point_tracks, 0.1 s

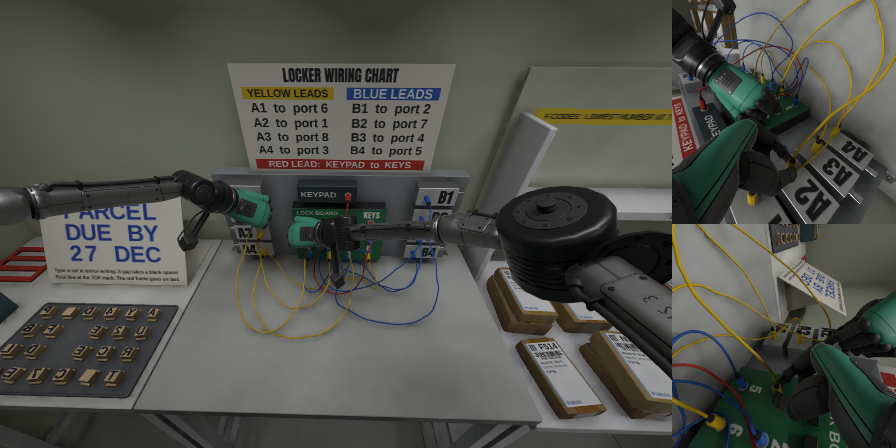R -81 43 728, 0 6 100, -100 -1 1, 0, tips 15 35 124, 17 56 126, 7 45 63, -10 43 56, -22 42 51. L -208 -15 684, -21 1 98, -93 -33 -19, 1, tips 17 -35 124, 19 -57 126, 7 -45 63, -10 -43 56, -22 -42 51. Base. Head 0 36. Camera 610, 0 -78 -63
0: (299.7, 238.5, 0.608)
1: (309.4, 238.4, 0.728)
2: (302.0, 238.3, 0.728)
3: (0.015, 0.035, 0.124)
4: (0.017, 0.056, 0.126)
5: (0.007, 0.045, 0.063)
6: (-0.010, 0.043, 0.056)
7: (-0.022, 0.042, 0.051)
10: (250.1, 215.3, 0.567)
11: (251.2, 215.9, 0.682)
12: (259.0, 218.5, 0.686)
13: (0.017, -0.035, 0.124)
14: (0.019, -0.057, 0.126)
15: (0.007, -0.045, 0.063)
16: (-0.010, -0.043, 0.056)
17: (-0.022, -0.042, 0.051)
base: (0.000, 0.000, 0.000)
head: (0.000, 0.627)

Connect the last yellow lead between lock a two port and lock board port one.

0: (300.5, 236.9, 0.616)
1: (310.1, 237.0, 0.736)
2: (302.8, 236.9, 0.736)
3: (0.015, 0.052, 0.118)
4: (0.019, 0.039, 0.119)
10: (250.9, 213.8, 0.574)
11: (252.0, 214.5, 0.690)
12: (259.5, 217.0, 0.693)
13: (0.017, -0.053, 0.119)
14: (0.020, -0.039, 0.119)
head: (0.002, 0.627)
